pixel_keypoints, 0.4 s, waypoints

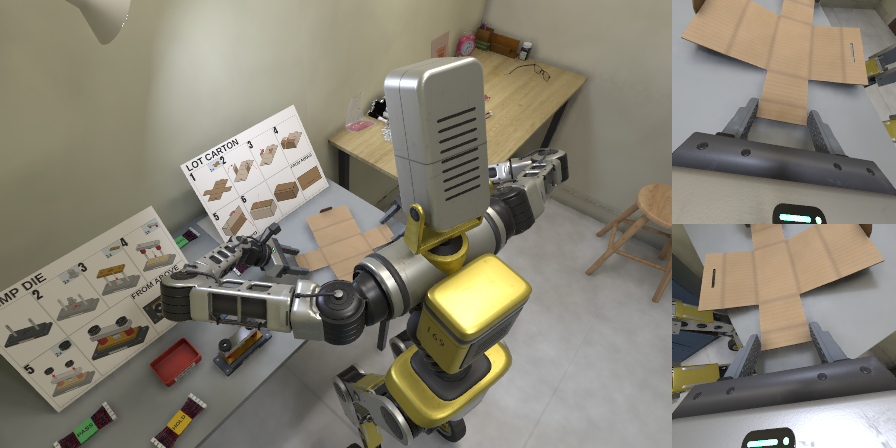R 166 16 1291, -69 67 27, -40 -67 63, 69. L -107 109 1211, 71 20 67, 40 67 -63, 69. Base. Camera 991, -1 -68 -74

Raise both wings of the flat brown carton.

R568455458555514487542489482 L444517477471559493462531486 B500500500
